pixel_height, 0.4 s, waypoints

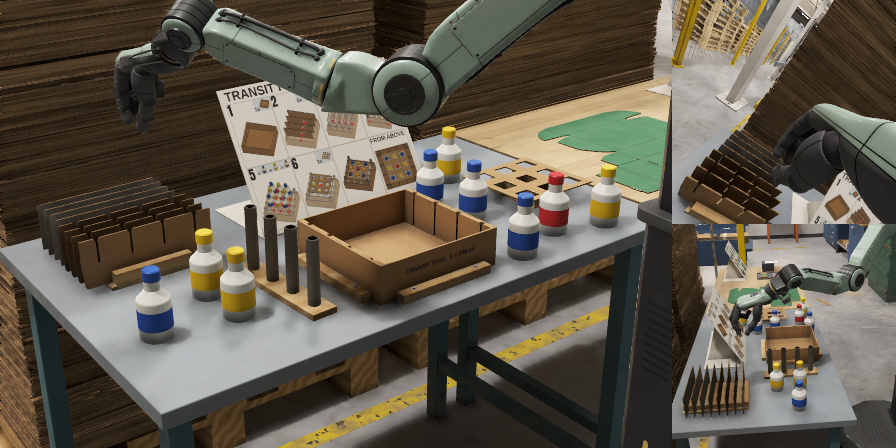R -340 482 1587, -16 96 22, -56 -28 78, 12, tips 20 41 149, 31 71 150, 8 72 150, -13 49 80. Base. Camera 780, -1 39 92, 100 2 0

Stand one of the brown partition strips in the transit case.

R136119290502500502499t500500500i500500500m500499500r500500500 B500500500
